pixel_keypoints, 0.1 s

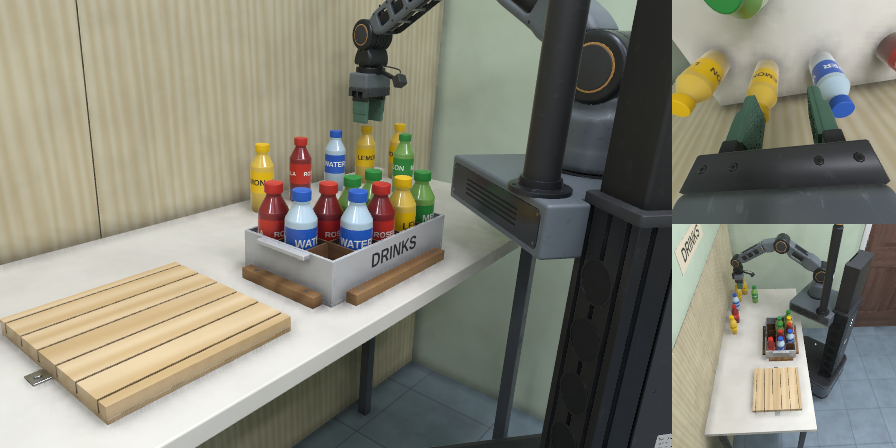R 78 -260 1392, -4 94 33, -65 23 -72, 48. Base. Camera 388, 4 -94 -33

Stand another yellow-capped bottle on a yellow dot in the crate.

R534264531538336530522340531 B500500500
